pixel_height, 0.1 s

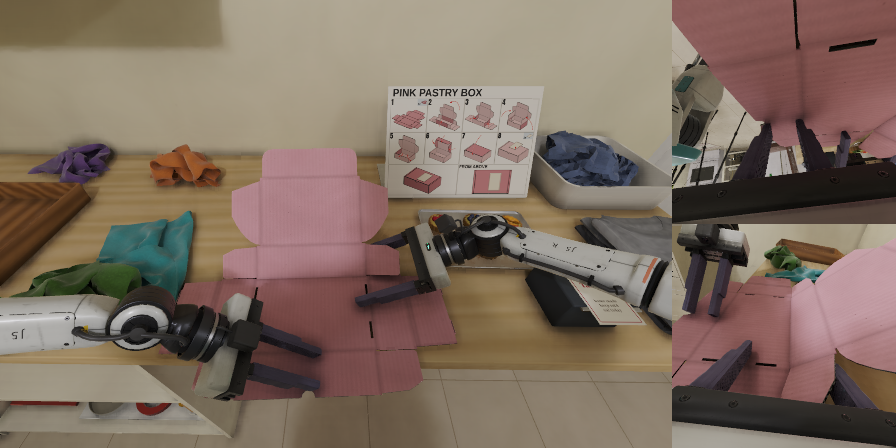R 51 480 347, -88 47 -1, -2 -1 100, 102. L -41 486 170, 75 66 0, 1 -2 100, 39. Base. Camera 506, 0 69 73, 100 0 0

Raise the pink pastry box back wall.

R358280020511494496472 L309369011498500502500 B500500500
